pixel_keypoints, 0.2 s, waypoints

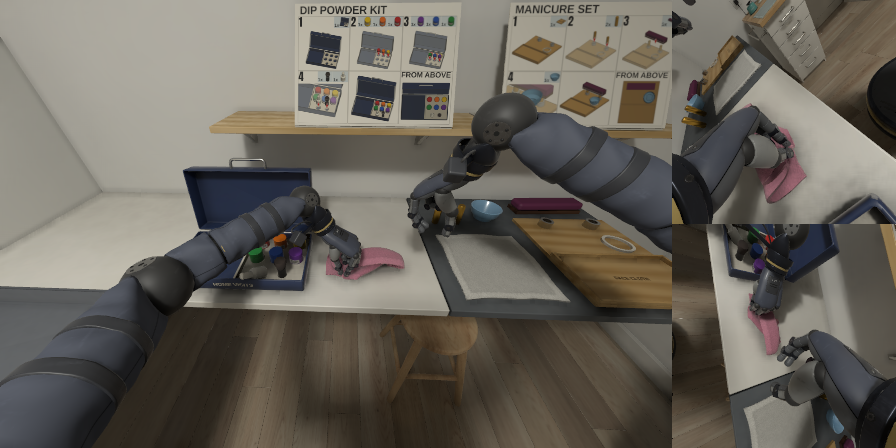R 203 8 486, 28 83 49, -65 -21 73, 34, tips 15 23 124, 24 71 125, 6 71 125, -10 40 66, -22 39 60. L 21 128 635, -3 80 60, -97 -16 16, 0, tips 15 -40 125, 16 -55 126, 6 -43 71, -10 -40 63, -21 -39 57. Base. Head -4 36. Camera 496, 0 -81 -59

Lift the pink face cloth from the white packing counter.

R592424502607508506585500497t500500500i500500500m500500500r500500500l500500500 L509516494503566495510568495t507453470i510546469m501500498r500500497l500500498
